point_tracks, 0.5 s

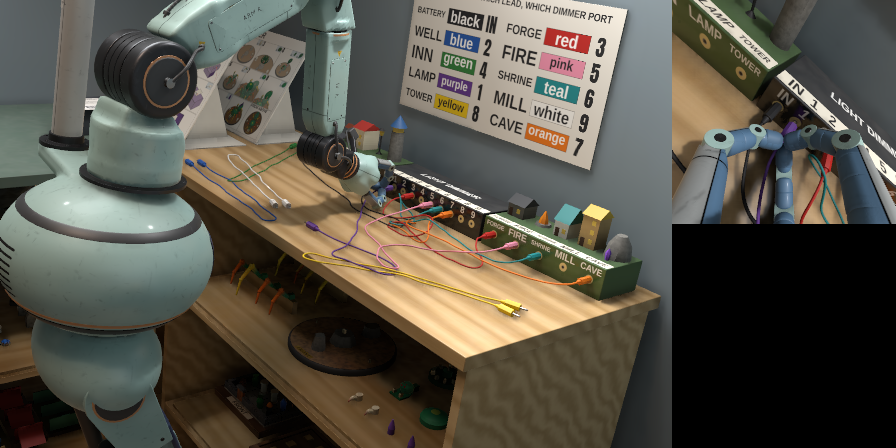R 103 -80 1730, 52 26 81, 78 23 -58, 4, tips 0 -10 133, 7 4 133, -9 5 134. Base. Camera 539, 11 -93 -34
0: (354.3, 170.0, 1.633)
1: (377.2, 185.8, 1.737)
2: (385.9, 188.0, 1.724)
3: (0.000, -0.010, 0.133)
4: (0.007, 0.004, 0.133)
5: (-0.009, 0.005, 0.134)
base: (0.000, 0.000, 0.000)

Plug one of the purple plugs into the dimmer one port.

0: (357.1, 170.0, 1.637)
1: (380.5, 185.9, 1.740)
2: (387.9, 187.7, 1.729)
3: (0.000, -0.005, 0.131)
4: (0.002, 0.001, 0.129)
5: (-0.002, 0.001, 0.129)
